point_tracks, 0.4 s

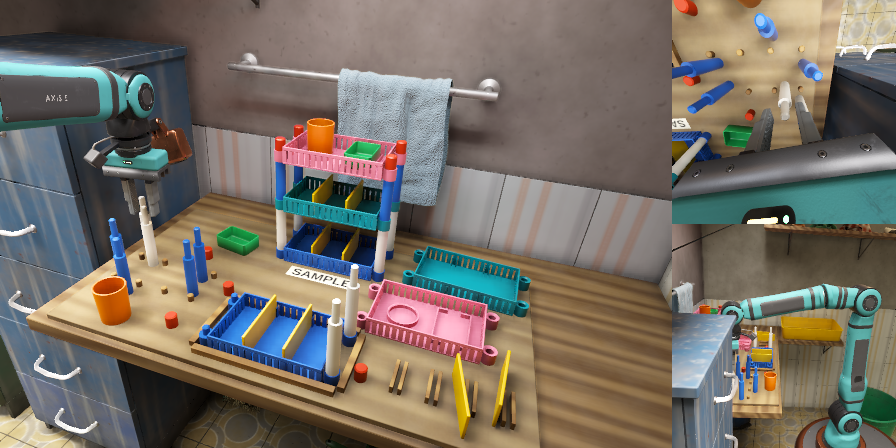R -383 -31 883, -4 88 48, -99 -11 11, 32. Camera 563, 5 -88 -48
0: (132.6, 150.0, 0.826)
1: (155.5, 208.8, 0.880)
2: (131.1, 205.9, 0.886)

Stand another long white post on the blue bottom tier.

0: (134.4, 160.4, 0.835)
1: (156.9, 218.0, 0.890)
2: (132.8, 215.1, 0.896)
